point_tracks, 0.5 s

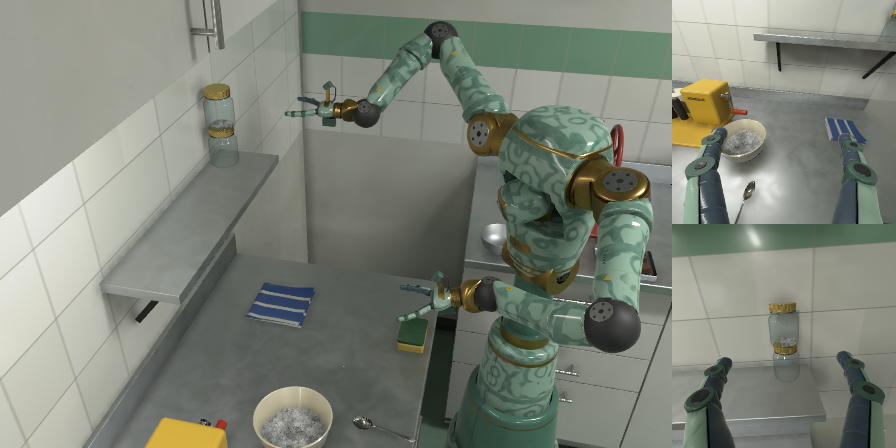R -97 -280 1517, -97 -13 22, 26 -53 81, 83, tips 0 -47 96, 0 46 97. L 133 156 1271, -95 13 27, 16 -54 83, 83, tips 0 49 97, 0 -49 96. Camera 1118, -1 -84 -55
0: (343.1, 110.1, 1.491)
1: (287.4, 113.7, 1.476)
2: (300.6, 97.3, 1.558)
3: (0.000, -0.047, 0.096)
4: (0.000, 0.046, 0.097)
10: (462.2, 295.7, 1.239)
11: (403.4, 285.3, 1.314)
12: (399.5, 318.6, 1.229)
13: (0.000, 0.049, 0.097)
14: (0.000, -0.049, 0.096)

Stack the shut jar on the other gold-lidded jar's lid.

0: (352.9, 114.2, 1.490)
1: (297.2, 117.9, 1.475)
2: (310.0, 101.3, 1.557)
3: (0.000, -0.048, 0.096)
4: (0.000, 0.047, 0.097)
10: (462.2, 295.9, 1.239)
11: (403.4, 285.5, 1.314)
12: (399.5, 318.8, 1.229)
14: (0.000, -0.050, 0.096)
